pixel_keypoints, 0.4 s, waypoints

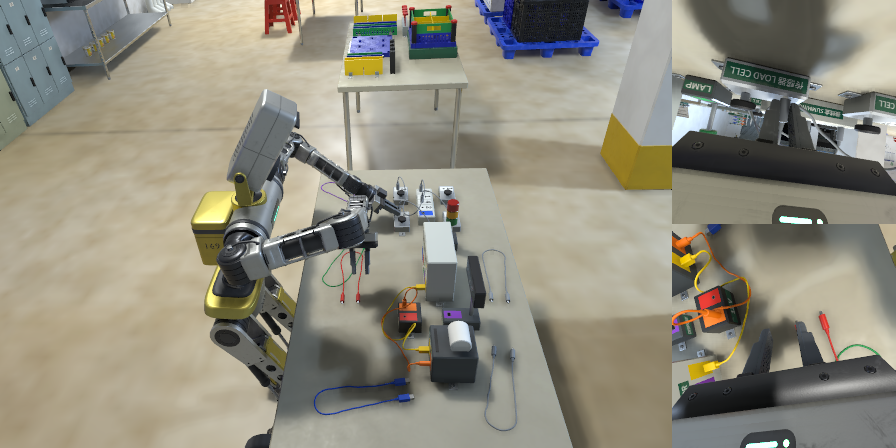R 78 148 1601, 4 100 5, -97 3 24, 32. L 237 -51 1966, 84 47 27, 8 -61 79, 13. Base. Camera 1208, -7 -80 -60

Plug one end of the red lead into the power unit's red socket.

R520521526528576523513576518 L534457500559476497559482502 B500500501
